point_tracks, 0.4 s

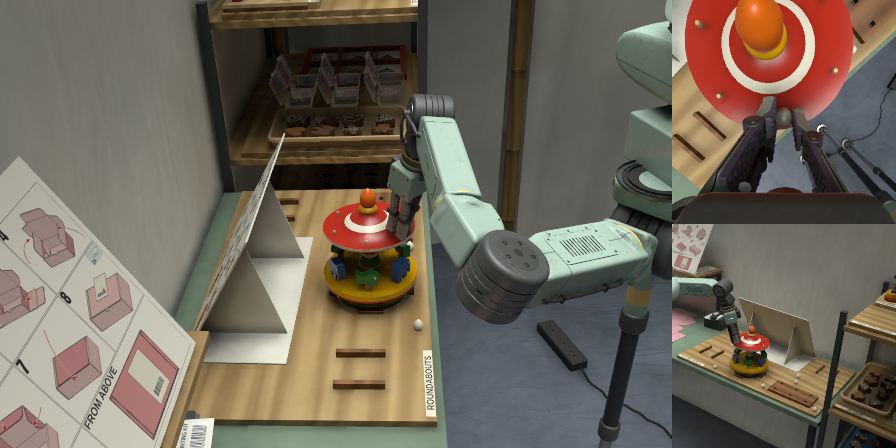R 125 0 1360, -12 73 68, 74 -39 55, 16. Base. Camera 916, -6 -85 -53
0: (414.1, 173.6, 1.279)
1: (394.9, 227.0, 1.350)
2: (408.1, 219.5, 1.370)
base: (0.000, 0.000, 0.000)

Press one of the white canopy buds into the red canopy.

0: (414.1, 172.8, 1.278)
1: (391.8, 228.0, 1.345)
2: (411.0, 217.1, 1.374)
